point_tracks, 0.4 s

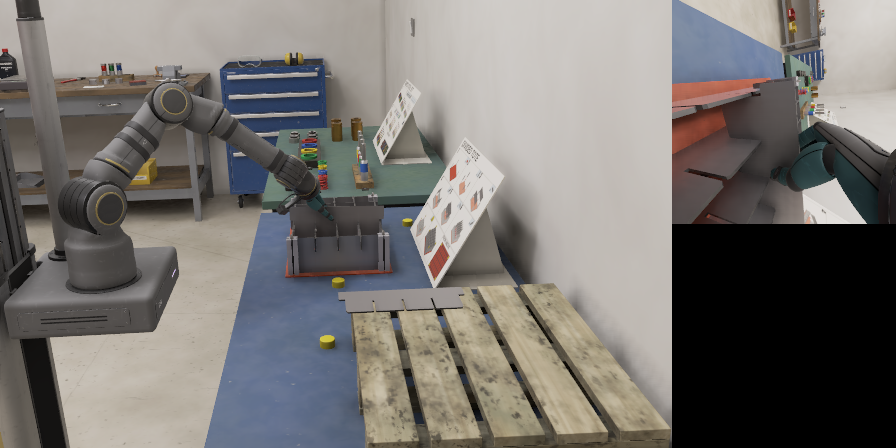R -17 -19 1783, 60 71 38, -14 -37 92, 0, tips 11 33 104, 19 44 105, 7 43 105. Base. Camera 1444, -3 -95 -32
0: (299.2, 181.3, 1.738)
1: (328.9, 217.1, 1.774)
2: (327.9, 214.3, 1.793)
3: (0.011, 0.033, 0.104)
4: (0.019, 0.044, 0.105)
5: (0.007, 0.043, 0.105)
base: (0.000, 0.000, 0.000)

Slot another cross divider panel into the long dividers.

0: (299.3, 185.7, 1.742)
1: (329.0, 221.4, 1.778)
2: (327.9, 218.6, 1.796)
3: (0.012, 0.051, 0.097)
4: (0.018, 0.036, 0.102)
5: (0.004, 0.034, 0.099)
